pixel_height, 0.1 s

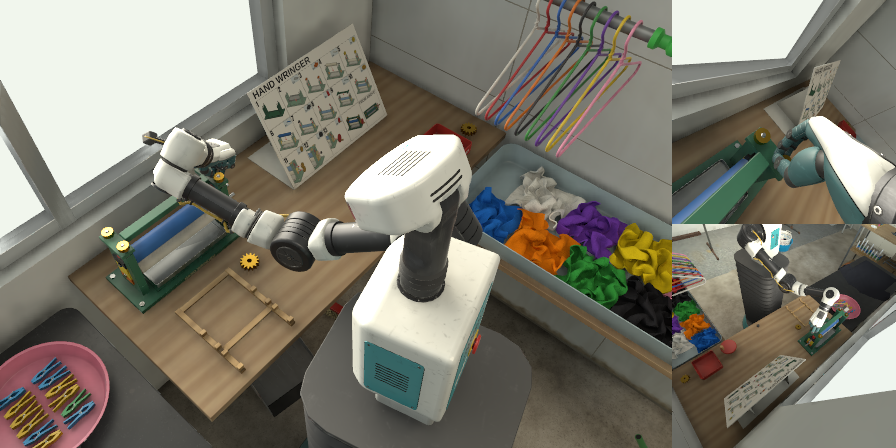R -294 1057 996, -2 100 2, 37 -1 93, 0, tips 24 46 120, 24 55 124, 7 65 126, -10 43 56, -22 42 51. Base. Camera 1255, 0 78 62, 100 0 0

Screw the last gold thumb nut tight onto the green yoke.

R216175198499501499500t498501499i499498499m500497499r500500500l500500500 B500500500
